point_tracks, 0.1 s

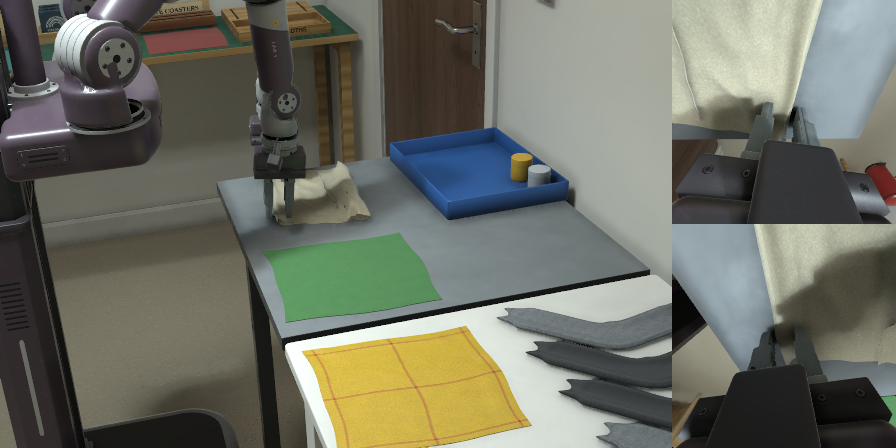R -110 -27 1797, -4 90 43, 99 -2 14, 26. L -129 -103 1958, -3 90 43, -99 3 -13, 26. Base. Camera 766, -5 -90 -43
0: (278.4, 149.8, 1.746)
1: (265.3, 209.1, 1.794)
2: (289.7, 208.5, 1.801)
10: (272.9, 118.4, 1.906)
11: (261.7, 173.6, 1.955)
12: (284.1, 173.0, 1.961)
base: (0.000, 0.000, 0.000)

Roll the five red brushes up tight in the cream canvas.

0: (278.4, 150.6, 1.747)
1: (265.3, 209.9, 1.795)
2: (289.7, 209.3, 1.801)
10: (272.9, 119.3, 1.907)
11: (261.7, 174.5, 1.955)
12: (284.1, 173.9, 1.962)
